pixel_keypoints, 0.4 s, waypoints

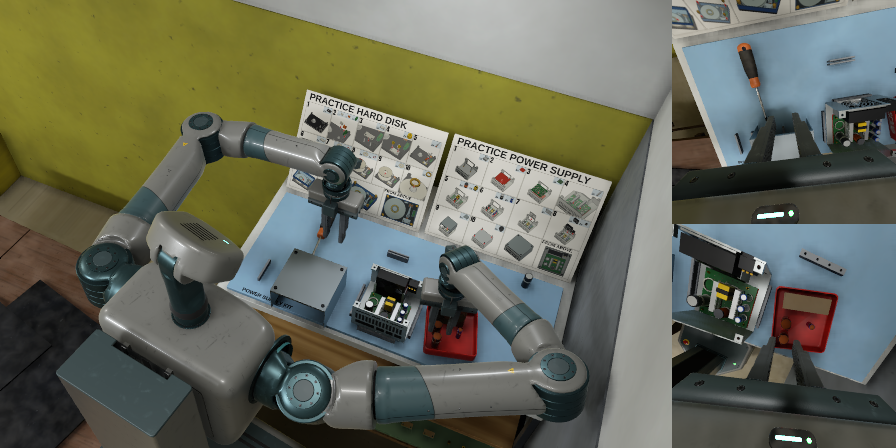R 252 248 1601, -4 62 78, 98 16 -8, 32. L -5 27 1716, -3 63 78, 92 33 -23, 32. Base. Camera 1496, 4 -63 -78

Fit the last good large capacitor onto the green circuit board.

R641574502620612503641619502 L499469500 B500500500
